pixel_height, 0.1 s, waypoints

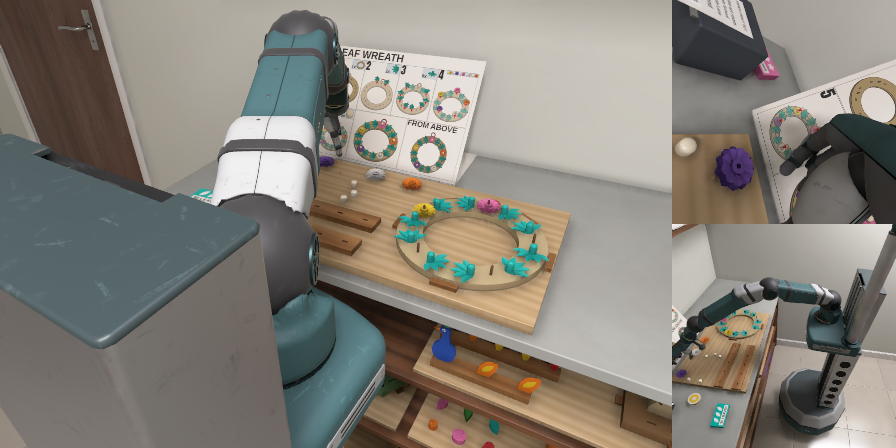R -15 509 1120, 17 99 1, -13 1 99, 37, tips 15 11 124, 16 82 125, 6 44 74. Base. Camera 595, -2 56 83, 100 3 0

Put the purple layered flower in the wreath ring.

R329145073501500500500t500499500i500500500m500500500 B500500500
